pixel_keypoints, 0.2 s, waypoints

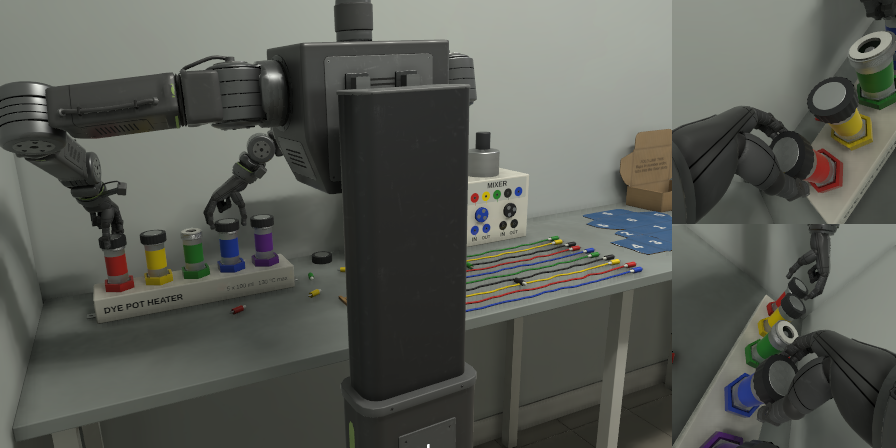R -266 -3 1366, 6 96 27, -98 10 -16, 62, tips 13 2 105, 20 77 105, 5 77 106, -8 35 47, -18 35 42. L -511 35 1269, 4 97 25, 9 24 -97, 60, tips 12 -3 105, 20 -76 105, 5 -76 105, -8 -35 47, -18 -35 43. Base. Camera 528, -4 -96 -27

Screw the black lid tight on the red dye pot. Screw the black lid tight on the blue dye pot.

R387425500407492512376501489t500500500i500500500m500500500r500500501l500500501 L270444499280526507275515494t500500500i500500500m500501500r500500500l500500500 B500500500
